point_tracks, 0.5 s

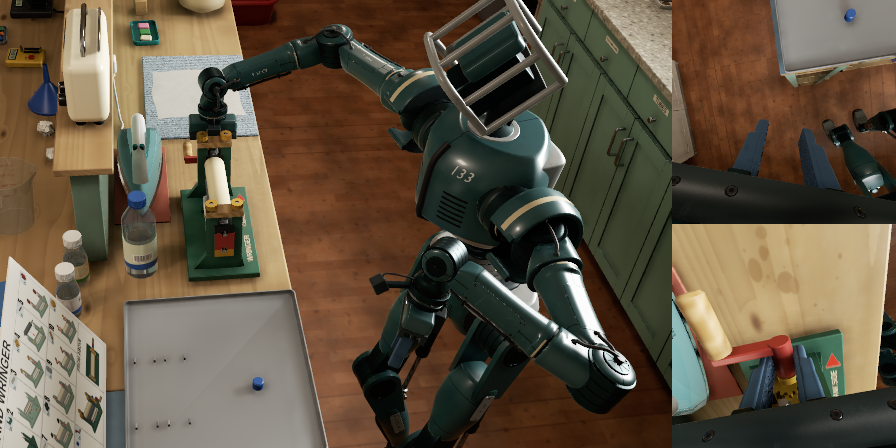R -302 -152 2195, -8 84 54, 98 -4 20, 21. L 105 220 1539, -33 79 52, 16 -50 85, 34. Base. Camera 2286, 9 -75 -65
0: (211.7, 116.7, 2.129)
1: (203.0, 161.0, 2.191)
2: (219.8, 160.6, 2.199)
10: (422.5, 299.6, 1.476)
11: (397.7, 342.0, 1.562)
12: (394.5, 361.5, 1.516)
base: (0.000, 0.000, 0.000)

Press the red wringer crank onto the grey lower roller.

0: (212.1, 120.0, 2.120)
1: (205.7, 164.6, 2.181)
2: (217.9, 164.3, 2.187)
10: (422.6, 300.2, 1.475)
11: (397.8, 342.5, 1.561)
12: (394.6, 362.1, 1.515)
